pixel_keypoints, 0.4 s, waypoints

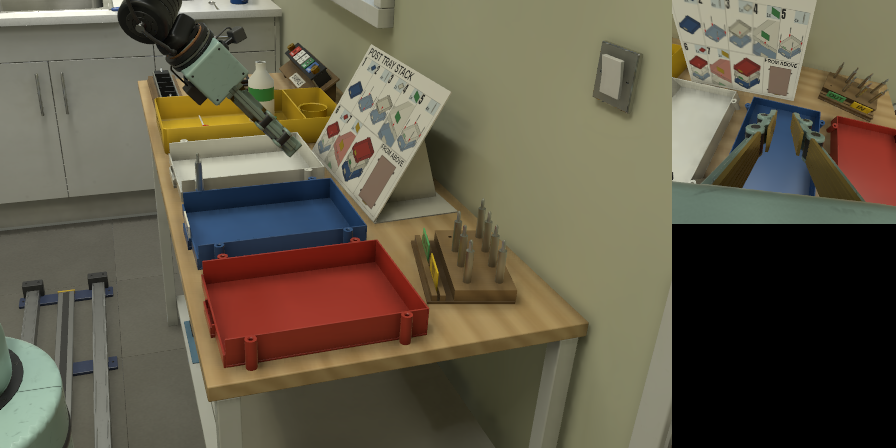R -98 -159 1385, 60 56 58, 39 42 -82, 29. Base. Camera 668, 2 -90 -44

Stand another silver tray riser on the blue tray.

R477338473515397469523412466
